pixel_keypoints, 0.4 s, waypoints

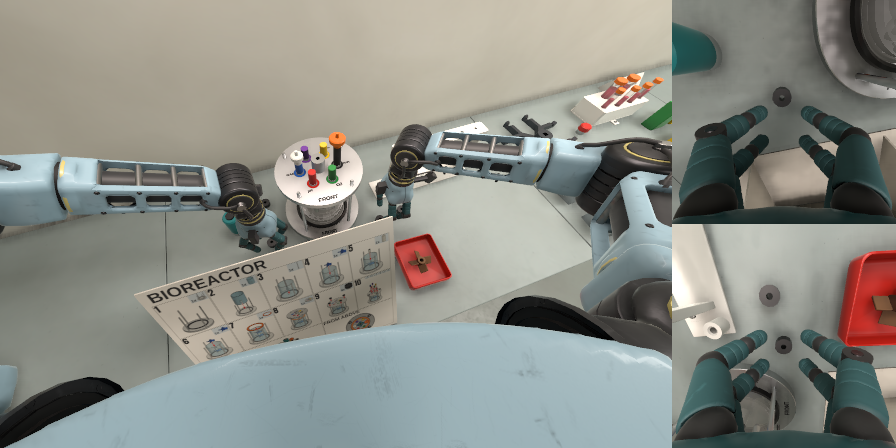R 147 -42 664, 0 48 88, 24 85 -46, 34, tips 19 -25 131, 19 25 131, -19 25 131, -19 -25 131. L -174 45 618, 0 48 88, 100 -6 3, 34, tips 19 25 131, 19 -25 131, -19 -25 131, -19 25 131. Base. Camera 630, 0 -48 -88

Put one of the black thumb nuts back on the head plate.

R561434500549465498555485503i500499499m500500500r500500500 L416489503443524503419526503t500501500i500500500m500499500r500500500 B500500500
